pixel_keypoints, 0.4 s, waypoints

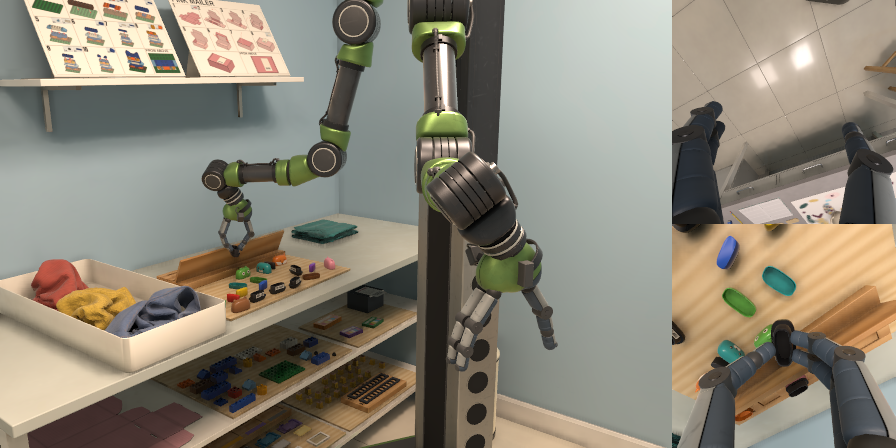R -316 69 1918, -11 96 26, -93 0 -38, 15, tips 0 -18 145, 12 15 146, -12 15 147. L 231 170 838, 1 97 23, 94 -9 33, 126, tips 0 75 145, 12 -74 147, -12 -74 147. Base. Camera 632, -1 -97 -23

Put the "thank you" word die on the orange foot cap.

R415465522410518521406514533t500510497i500492497m500491497 L671558500 B500500500
